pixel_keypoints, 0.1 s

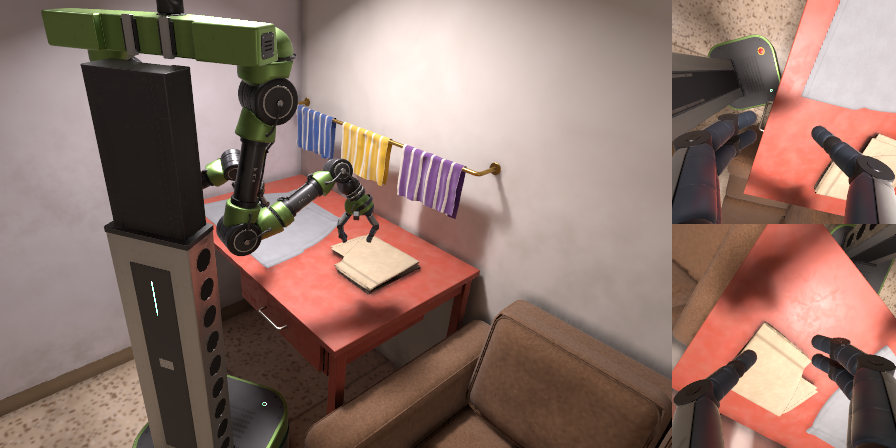R 67 43 1478, -4 88 47, -100 -7 4, 60, tips 0 -39 145, 12 38 146, -12 38 146. L -278 -10 1571, -4 88 47, 59 -36 72, 60, tips 0 39 145, 12 -38 146, -12 -38 146. Base. Camera 1747, 4 -88 -47

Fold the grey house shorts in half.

R522468500534520500506517500t500500500i500500500m500500500 L416446500427487502408502497t500499500i500499500m500499500 B536486500
